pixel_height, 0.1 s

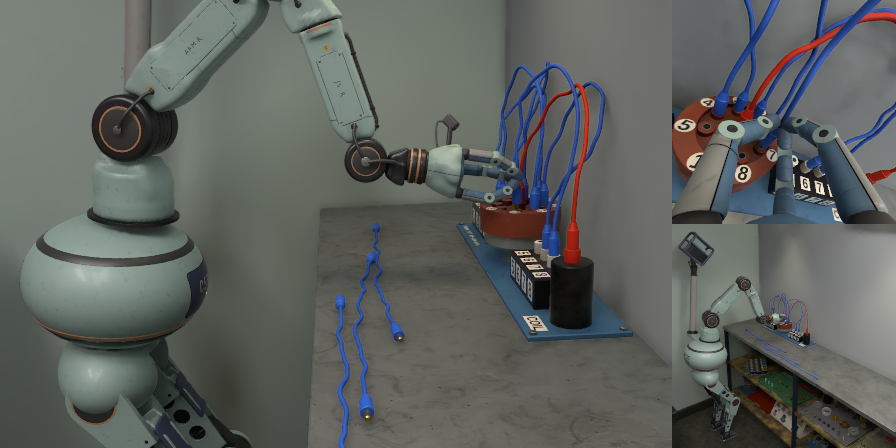R 287 268 1272, 98 17 -6, -5 -3 -100, 1, tips 0 -14 146, 4 3 146, -5 4 143. Base. Camera 432, -1 25 97, 100 5 0

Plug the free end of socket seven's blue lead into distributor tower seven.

R512181158500500500506t500519489i478486481m515490489
